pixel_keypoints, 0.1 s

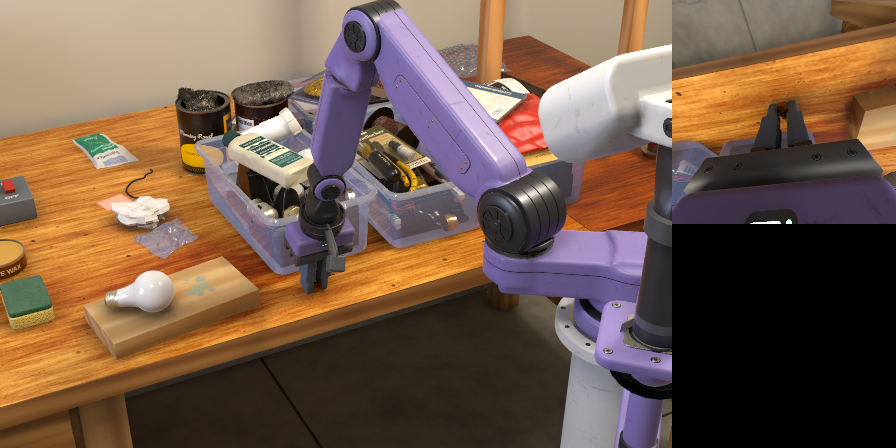R -35 90 1557, -10 71 70, -90 24 -37, 14. Camera 876, -2 -86 -50

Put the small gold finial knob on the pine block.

R484496495486573495470580496
